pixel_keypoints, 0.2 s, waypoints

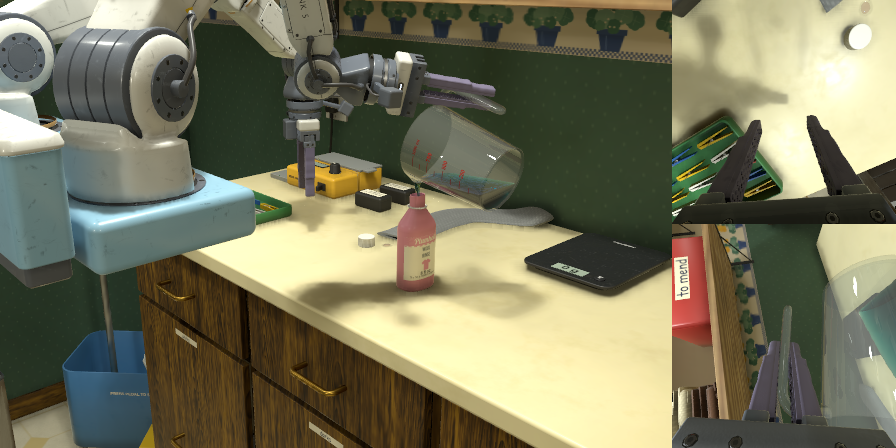R 213 -182 1062, 98 13 15, -19 84 51, 10. L -59 -75 1461, 1 95 32, 25 31 -92, 53. Camera 1399, -1 -95 -33

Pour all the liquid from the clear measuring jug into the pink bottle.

R565290501647298503643317498 L468353500474449500466435500
